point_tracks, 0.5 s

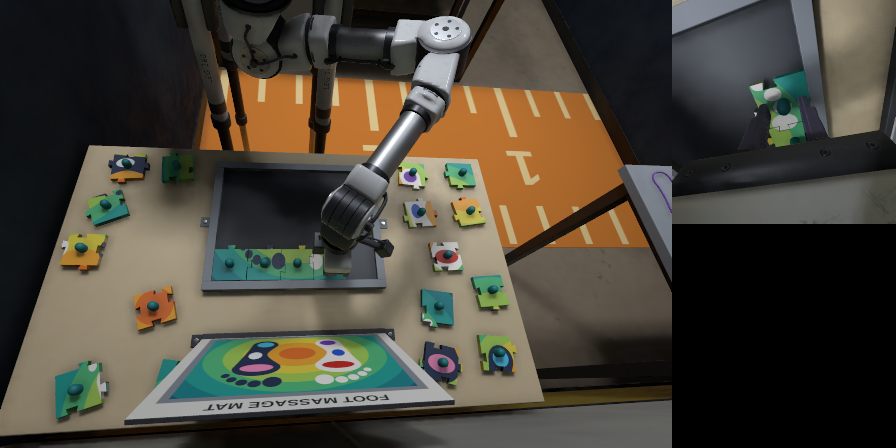R -10 79 712, -12 43 89, 0 90 -43, 36. Base. Camera 711, 12 -43 -89
0: (337.6, 238.1, 0.605)
1: (330.4, 247.8, 0.724)
2: (330.2, 273.0, 0.700)
base: (0.000, 0.000, 0.000)

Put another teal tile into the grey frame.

0: (393.4, 249.5, 0.567)
1: (372.8, 258.0, 0.686)
2: (380.7, 284.5, 0.664)
